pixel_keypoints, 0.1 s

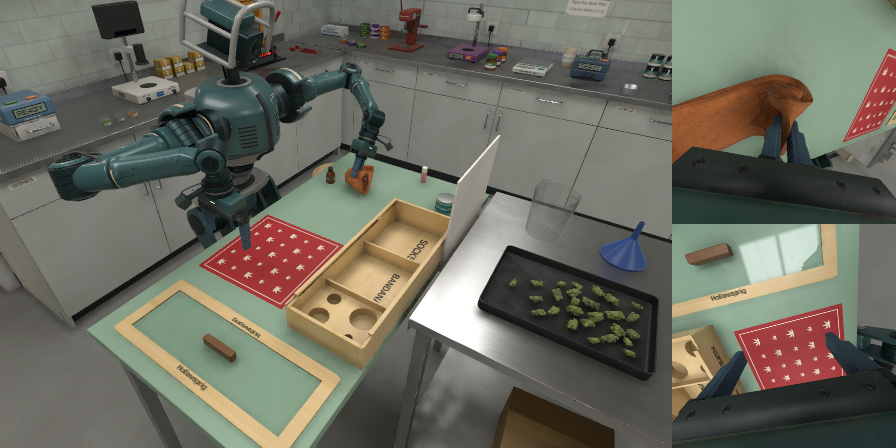R -259 26 958, 0 81 59, -83 -34 45, 110. L 69 -177 1435, -31 93 20, -52 0 -85, 10. Base. Camera 763, 0 -81 -59

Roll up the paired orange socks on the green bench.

R384451500 L529369512520418509522419504 B500500500
